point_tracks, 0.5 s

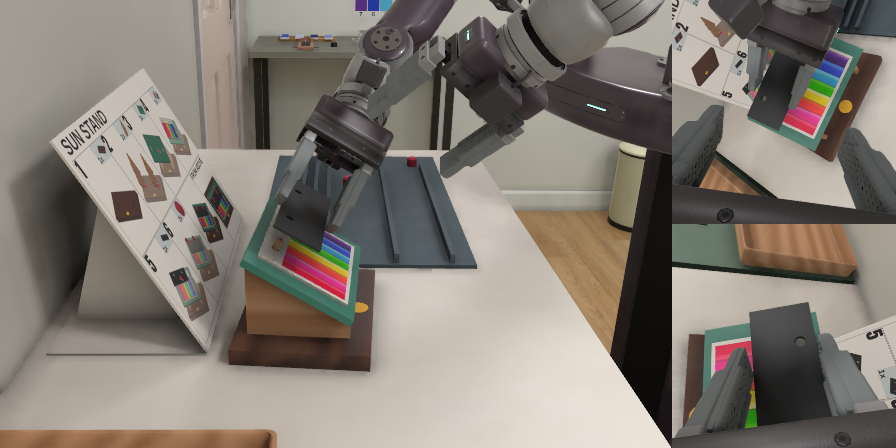R -28 -20 799, -40 82 -41, -86 -49 -15, 54. L 80 -91 724, -67 47 57, 73 52 43, 94. Base. Camera 443, 1 -92 -38
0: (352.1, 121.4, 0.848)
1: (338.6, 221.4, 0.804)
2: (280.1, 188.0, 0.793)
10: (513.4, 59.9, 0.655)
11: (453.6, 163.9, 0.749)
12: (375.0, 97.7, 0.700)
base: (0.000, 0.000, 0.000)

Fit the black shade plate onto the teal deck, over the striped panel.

0: (350.7, 123.0, 0.847)
1: (332.5, 220.8, 0.802)
2: (281.9, 191.3, 0.793)
10: (513.4, 59.6, 0.656)
11: (453.7, 163.6, 0.749)
12: (375.1, 97.4, 0.700)
